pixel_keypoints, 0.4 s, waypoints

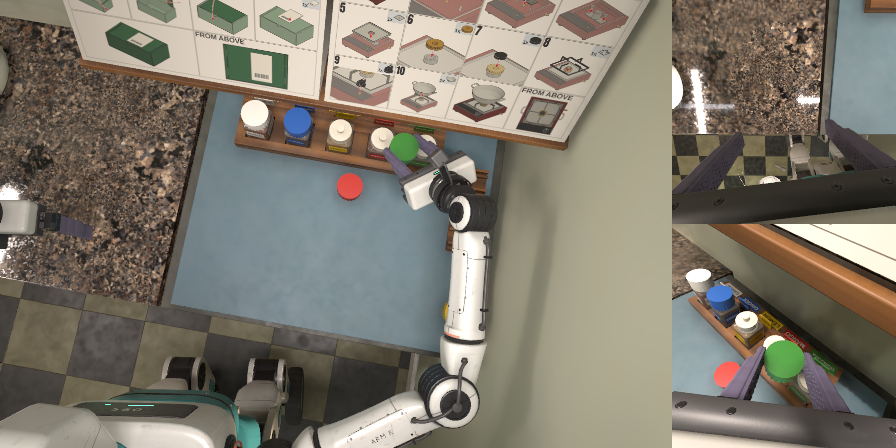R 137 -153 1022, -33 -53 78, 90 -43 8, 57. L -507 12 885, -1 15 99, 100 2 0, 128. Base. Camera 1158, 1 -15 -99

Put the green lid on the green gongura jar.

R619410512577380512606362511 L167492499 B500500500
